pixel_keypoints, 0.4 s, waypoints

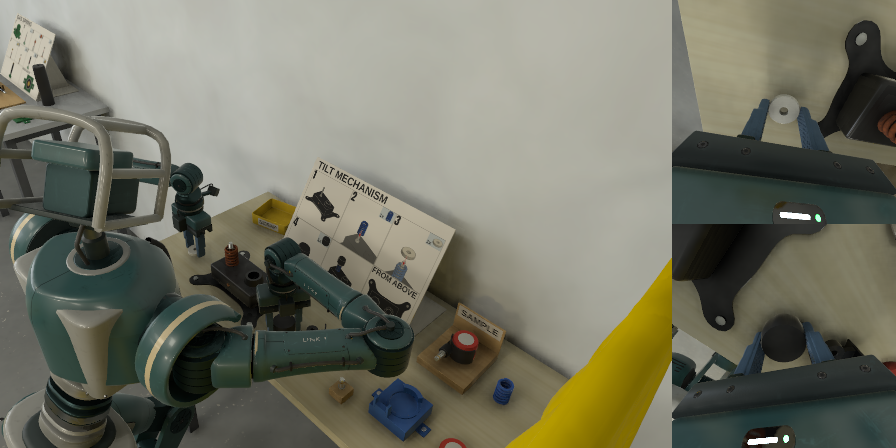R -118 234 1226, -5 81 58, 96 -12 24, 51. L -367 61 1410, -5 81 58, 70 44 -56, 41. Base. Camera 926, 5 -81 -58

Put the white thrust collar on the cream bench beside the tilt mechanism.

R447593500434655501461648499 L356489511366552512355538508
